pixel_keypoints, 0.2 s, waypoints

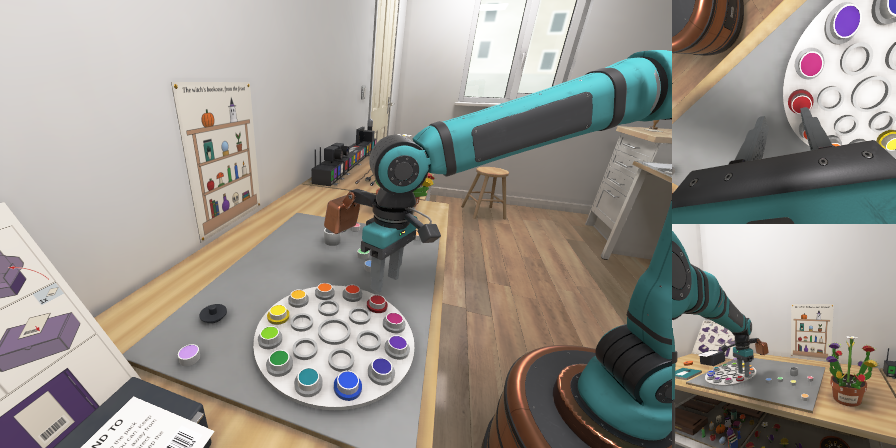R 96 105 604, -2 91 42, -68 29 -67, 46. Camera 417, 2 -91 -42

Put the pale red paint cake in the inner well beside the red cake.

R535452729538516706523530717
